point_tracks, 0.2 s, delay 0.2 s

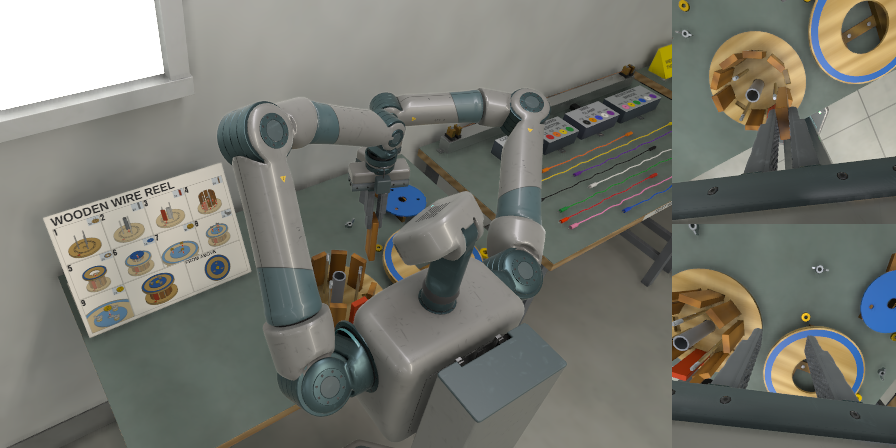R 97 -81 1556, -9 72 69, 67 -47 58, 58. L 89 -5 1378, -4 74 67, 98 -10 17, 14. Base. Camera 2115, 8 -72 -69
0: (377.3, 157.0, 1.474)
1: (361.8, 199.3, 1.533)
2: (380.2, 186.5, 1.578)
10: (376.9, 181.3, 1.297)
11: (379.3, 220.3, 1.381)
12: (365.6, 221.7, 1.375)
base: (0.000, 0.000, 0.000)

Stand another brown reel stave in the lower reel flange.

0: (376.5, 157.0, 1.475)
1: (361.2, 199.2, 1.536)
2: (379.7, 186.3, 1.580)
10: (380.9, 219.3, 1.384)
11: (378.3, 252.7, 1.470)
12: (370.7, 254.0, 1.465)
